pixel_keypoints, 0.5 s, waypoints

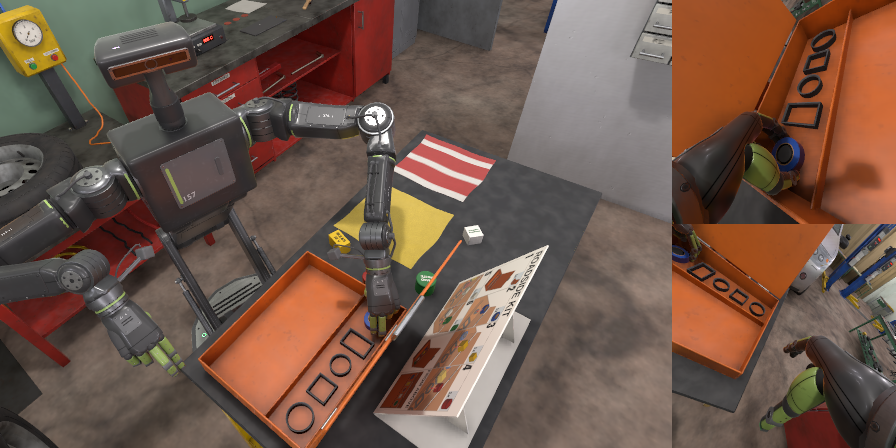R -359 259 831, 5 68 73, 73 47 -49, 96, tips 15 -12 123, 23 106 124, 6 106 125, -10 40 66, -21 39 60. L 98 240 1016, 6 69 72, -9 -71 70, 46, tips 15 -16 124, 24 -77 126, 6 -77 124, -10 -43 56, -22 -41 51. Base. Camera 932, -5 -68 -73

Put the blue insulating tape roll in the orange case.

R302643500312661500341714500t500500500i500500500m500500500r500500500l500500500 L538602506536624508540662503t500505500i500495500m500495500r500500500l500500500 B500500500
